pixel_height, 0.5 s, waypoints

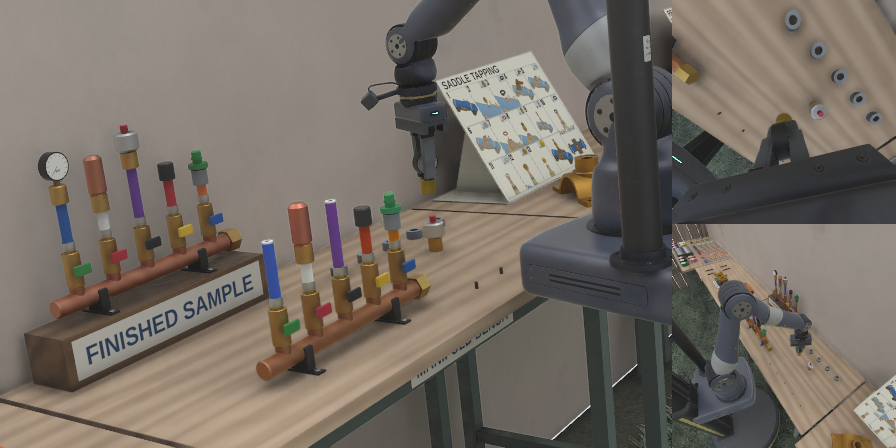R 109 393 1901, 1 100 1, -38 -1 93, 15. Base. Camera 562, -3 24 97, 99 13 0

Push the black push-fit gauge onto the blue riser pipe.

R373159232499476500485 B500500500
